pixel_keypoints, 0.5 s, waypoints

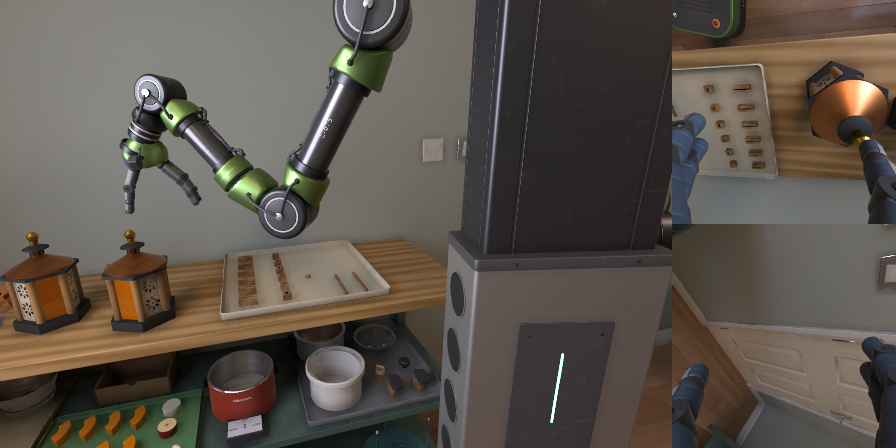R 559 -92 1087, 10 27 96, 3 -96 27, 126, tips 0 -75 146, 12 74 147, -12 74 147. L -393 -49 831, 12 89 44, -99 16 -4, 126, tips 0 75 146, 12 -74 146, -12 -74 146. Base. Camera 487, -3 -96 -29

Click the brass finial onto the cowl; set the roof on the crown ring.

R703429500689487500683418500i500500500m500500500 L313389497300474497361460496t500499500i500500500m500500500 B500500500
